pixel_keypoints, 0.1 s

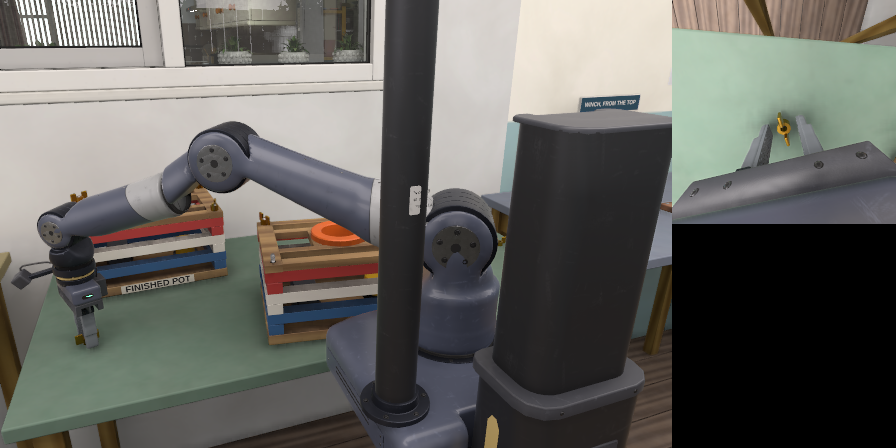R -471 212 978, 0 94 35, -66 -26 70, 37. Base. Camera 549, 0 -94 -34

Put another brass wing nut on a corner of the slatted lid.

R241580499255671508249660491 B500500500
